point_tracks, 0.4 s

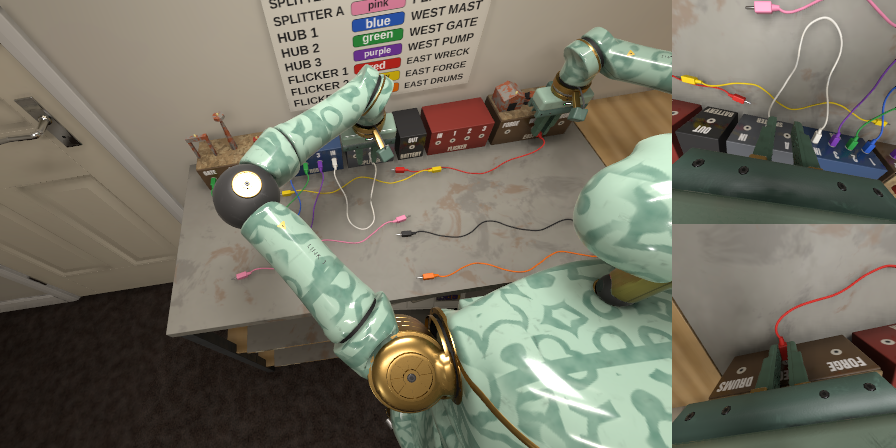R 517 -239 823, 9 45 89, -99 16 2, 11. L 73 -157 769, 7 36 93, -99 15 2, 22. Base. Camera 692, -9 -50 -86
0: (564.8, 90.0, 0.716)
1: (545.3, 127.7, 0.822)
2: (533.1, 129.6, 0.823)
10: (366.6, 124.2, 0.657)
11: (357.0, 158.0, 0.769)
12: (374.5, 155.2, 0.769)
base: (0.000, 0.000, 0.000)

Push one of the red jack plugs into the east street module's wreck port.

0: (564.2, 88.8, 0.718)
1: (542.5, 126.7, 0.824)
2: (534.7, 128.0, 0.825)
10: (366.4, 124.2, 0.658)
11: (356.9, 158.0, 0.770)
12: (374.4, 155.2, 0.769)
